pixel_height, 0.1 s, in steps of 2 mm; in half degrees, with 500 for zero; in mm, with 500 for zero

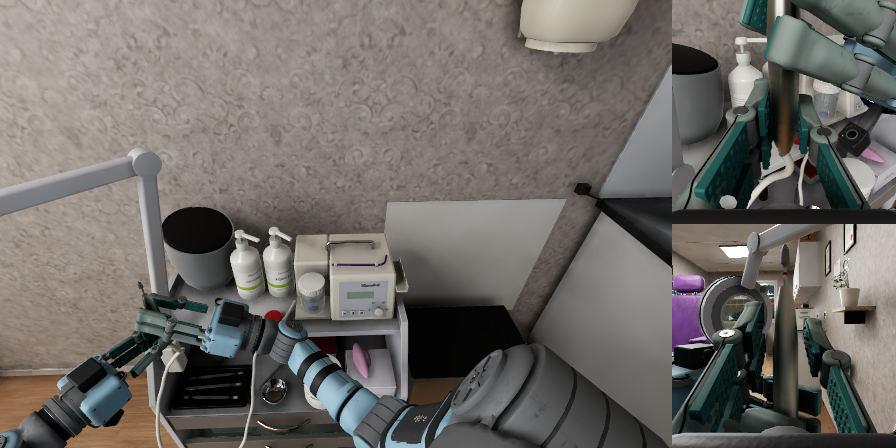R -298 432 345, -91 -42 -4, -6 2 100, 30. L -300 492 349, 50 2 86, 86 -1 -50, 16. Camera 1443, 0 59 81, 100 0 0

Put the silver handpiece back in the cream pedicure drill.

R155311503500501507500 L165331475500500500484
